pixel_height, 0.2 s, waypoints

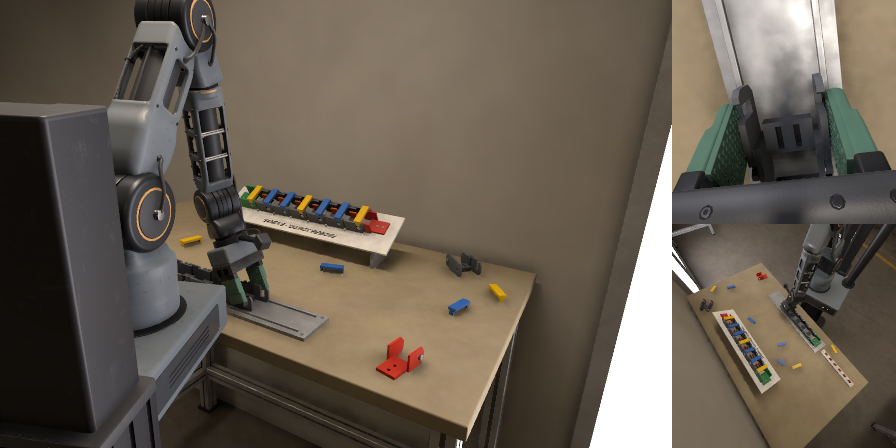R -161 451 880, 34 92 -20, -51 0 -86, 58. Base. Camera 489, 1 33 95, 100 -3 0

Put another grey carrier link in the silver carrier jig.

R248290038500500500508 B500500500
